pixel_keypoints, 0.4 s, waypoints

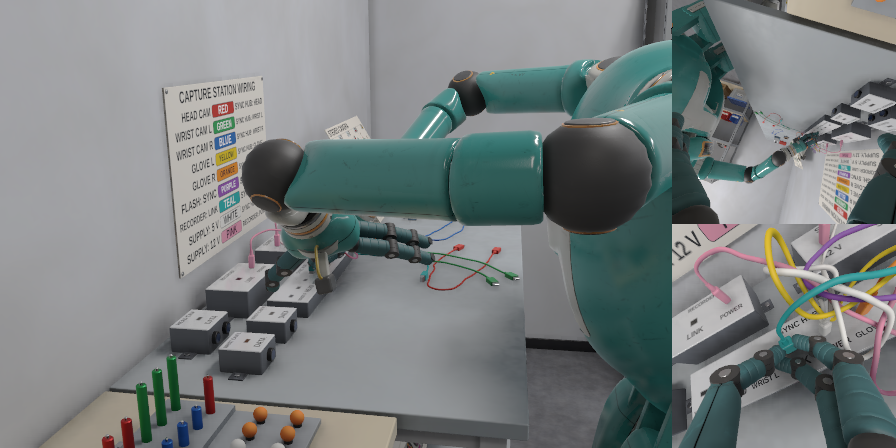R -42 74 1446, -62 68 39, 56 4 83, 0, tips 0 -7 143, 12 15 147, -12 -5 141. L 18 62 903, 33 48 82, -94 24 24, 126, tips 0 101 126, 12 -102 129, -12 -102 128. Base. Camera 1275, -3 -97 -24

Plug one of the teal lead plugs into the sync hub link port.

R516505504477565504483565504t500530479i500469485m500487491 L479504501t500501500i500500500m500500500 B500500500
